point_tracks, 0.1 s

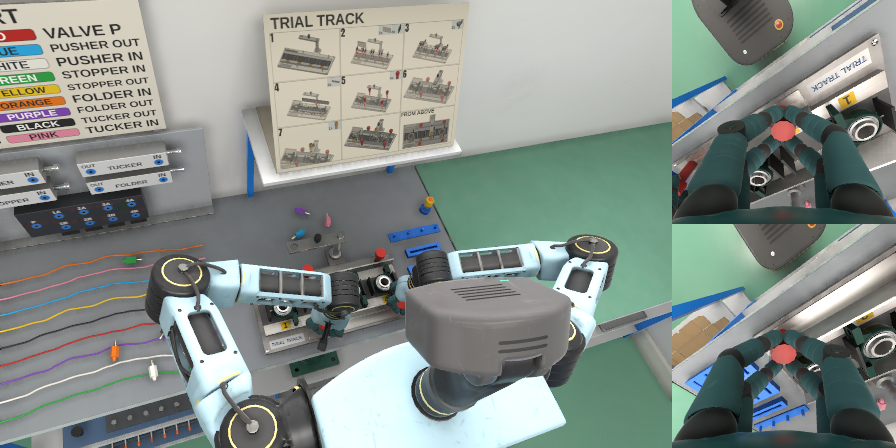R 162 196 1147, -17 46 87, -95 -31 -2, 0, tips 19 -9 131, 19 7 131, -19 9 132, -19 -9 132. L -26 234 1090, -17 46 87, -95 -32 -2, 0, tips 19 7 131, 19 -8 132, -19 -11 131, -19 8 132. Base. Camera 1107, 15 -52 -84
0: (416.8, 286.0, 1.042)
1: (404.8, 304.0, 1.147)
2: (397.1, 301.5, 1.146)
3: (0.019, -0.009, 0.131)
4: (0.019, 0.007, 0.131)
5: (-0.019, 0.009, 0.132)
6: (-0.019, -0.009, 0.132)
10: (332.4, 307.6, 0.986)
11: (319.7, 321.6, 1.090)
12: (327.8, 324.4, 1.090)
13: (0.019, 0.007, 0.131)
14: (0.019, -0.008, 0.132)
15: (-0.019, -0.011, 0.131)
16: (-0.019, 0.008, 0.132)
base: (0.000, 0.000, 0.000)

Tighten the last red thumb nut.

0: (416.5, 286.4, 1.042)
1: (404.1, 305.8, 1.145)
2: (397.8, 300.3, 1.149)
3: (0.019, 0.001, 0.126)
4: (0.019, -0.007, 0.123)
5: (-0.019, -0.007, 0.123)
6: (-0.019, 0.008, 0.123)
10: (332.4, 307.8, 0.985)
11: (320.5, 320.3, 1.092)
12: (326.8, 326.2, 1.088)
13: (0.019, -0.005, 0.124)
14: (0.019, 0.013, 0.119)
15: (-0.019, 0.012, 0.119)
16: (-0.019, -0.013, 0.119)
